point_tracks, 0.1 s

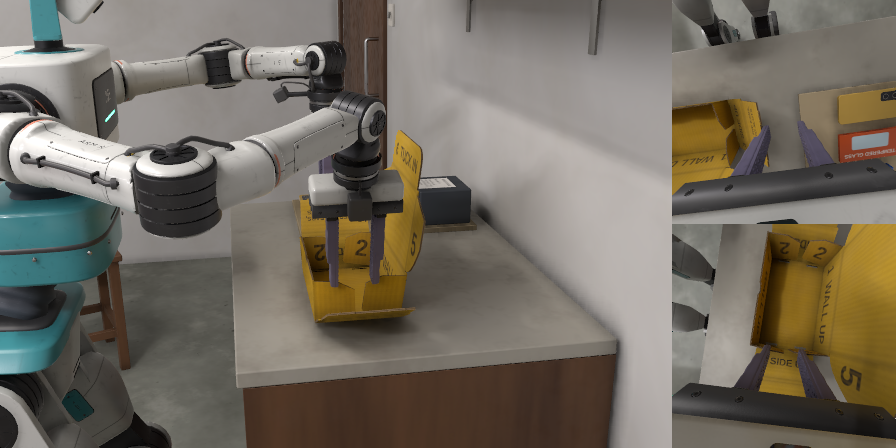R 27 77 1129, 0 85 53, 99 -7 12, 50. L -16 -59 1453, 1 94 33, -13 -33 93, 51. Base. Camera 1337, -2 -95 -31
0: (354.5, 205.7, 1.065)
1: (330.1, 275.8, 1.125)
2: (376.0, 272.2, 1.133)
10: (325.7, 132.1, 1.413)
11: (324.6, 187.5, 1.486)
12: (329.1, 198.1, 1.420)
base: (0.000, 0.000, 0.000)

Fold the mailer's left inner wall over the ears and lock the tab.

0: (354.5, 209.6, 1.067)
1: (329.6, 279.5, 1.126)
2: (375.6, 276.1, 1.135)
10: (328.6, 125.3, 1.362)
11: (326.8, 180.3, 1.442)
12: (331.6, 193.7, 1.377)
